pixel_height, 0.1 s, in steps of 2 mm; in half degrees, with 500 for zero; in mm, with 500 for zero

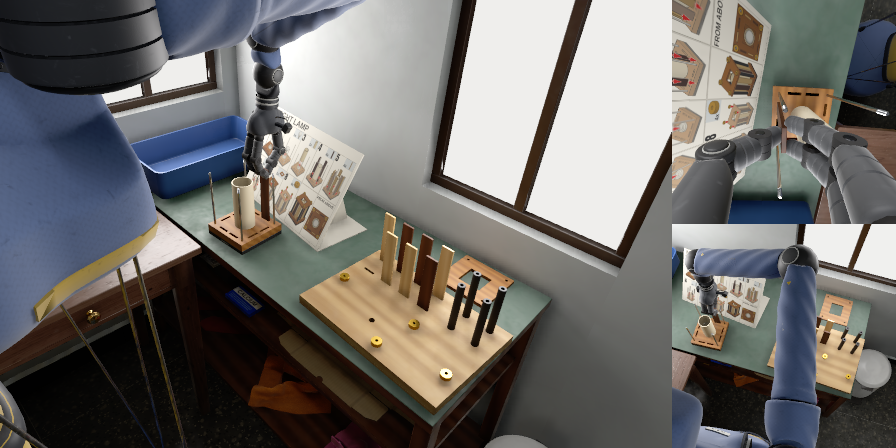R -166 647 1210, -6 100 -6, -66 -8 -75, 0, tips 0 -12 176, 15 10 178, -15 11 177. Camera 1611, 3 56 83, 100 -5 0

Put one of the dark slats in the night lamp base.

R264169480500500500499t500518491i500485493m500487494
